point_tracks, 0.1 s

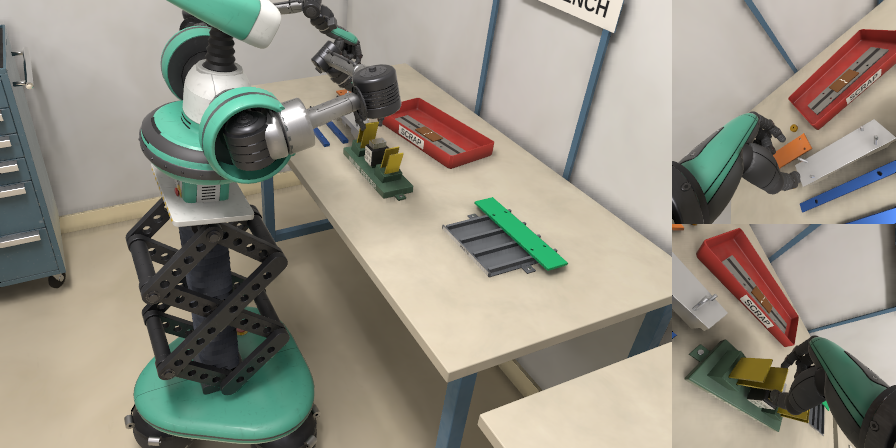R 96 -276 1710, 16 95 27, 92 -25 32, 22, tips 14 22 124, 15 72 126, 6 45 66, -10 42 58, -22 41 53. L 31 -480 1912, -2 81 58, -92 22 -34, 34, tips 15 -13 125, 15 -80 125, 6 -44 74, -10 -40 66, -21 -40 60. Base. Camera 1750, 2 -81 -58
0: (363.7, 78.0, 1.678)
1: (363.3, 123.8, 1.704)
2: (377.0, 120.8, 1.717)
3: (0.014, 0.022, 0.124)
4: (0.015, 0.072, 0.126)
5: (0.006, 0.045, 0.066)
6: (-0.010, 0.042, 0.058)
7: (-0.022, 0.041, 0.053)
10: (346.3, 27.3, 1.843)
11: (337.1, 67.5, 1.903)
12: (353.0, 65.1, 1.921)
13: (0.015, -0.013, 0.125)
14: (0.015, -0.080, 0.125)
15: (0.006, -0.044, 0.074)
16: (-0.010, -0.040, 0.066)
17: (-0.021, -0.040, 0.060)
base: (0.000, 0.000, 0.000)

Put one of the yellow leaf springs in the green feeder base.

0: (363.4, 79.5, 1.681)
1: (365.5, 124.6, 1.709)
2: (374.1, 122.7, 1.718)
3: (0.015, 0.028, 0.123)
4: (0.016, 0.066, 0.125)
7: (-0.021, 0.041, 0.053)
10: (346.3, 27.3, 1.842)
11: (337.1, 67.4, 1.903)
12: (353.1, 65.1, 1.921)
13: (0.015, -0.012, 0.125)
15: (0.006, -0.043, 0.073)
16: (-0.010, -0.041, 0.066)
17: (-0.021, -0.040, 0.059)
